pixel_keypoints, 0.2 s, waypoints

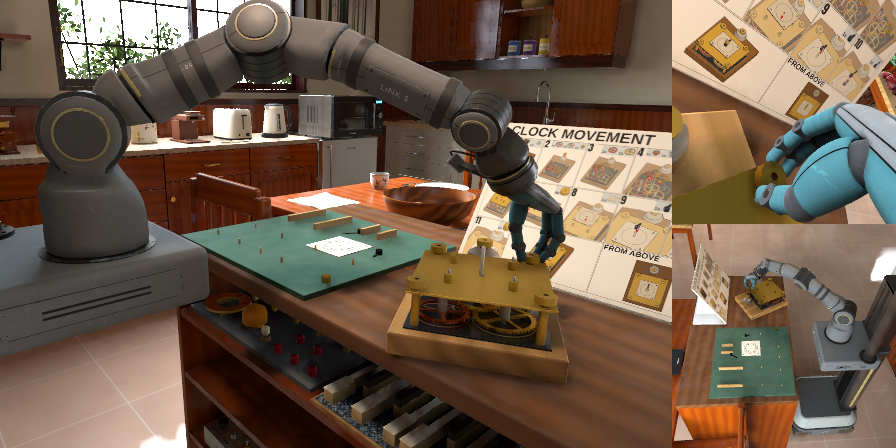R 282 42 715, -2 97 26, 97 -5 24, 16, tips 12 25 104, 20 54 105, 6 54 105. Base. Camera 323, 1 -97 -26

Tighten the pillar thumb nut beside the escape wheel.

R703418500686541505699542495t502522492i497490497m499490496 B500500500
